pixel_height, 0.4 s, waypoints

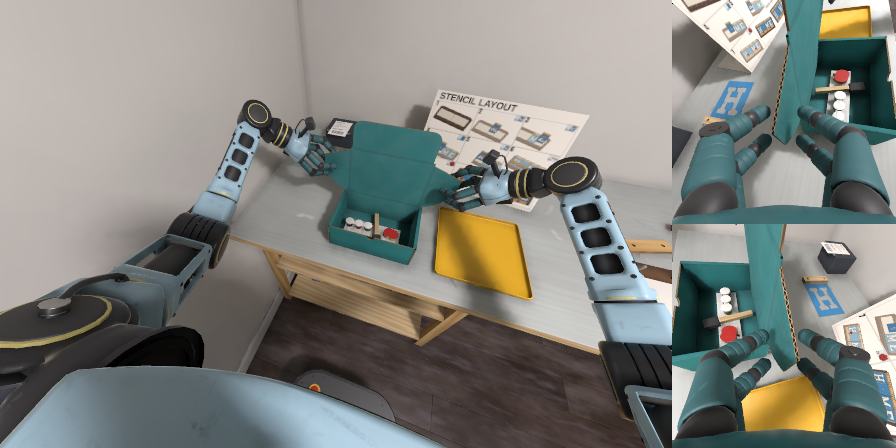R 297 397 435, -57 61 55, 55 -21 81, 30, tips 19 -23 131, 19 23 131, -19 23 131, -19 -23 131. L -20 393 544, 79 61 8, -7 22 -97, 27, tips 19 22 131, 19 -22 131, -19 -22 131, -19 22 131. Base. Camera 568, 0 78 63, 100 0 0

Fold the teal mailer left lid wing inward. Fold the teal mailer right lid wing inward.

R443190161500500500498t500501500i500499500m500499500r500501500 L334167161500500500501t500500500i500500500m500500500r500500500 B500500500
